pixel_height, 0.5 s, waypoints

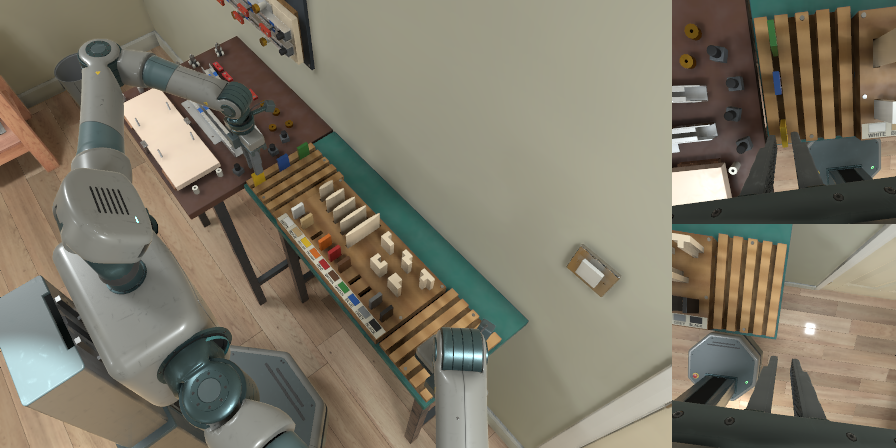R 140 1032 252, 0 100 0, 59 0 -81, 21. L -304 1138 925, 0 100 0, 62 0 -78, 23. Base. Camera 1200, -5 84 53, 100 6 0

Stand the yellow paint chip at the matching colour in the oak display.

R440393168 L257174021500501500500 B500500500
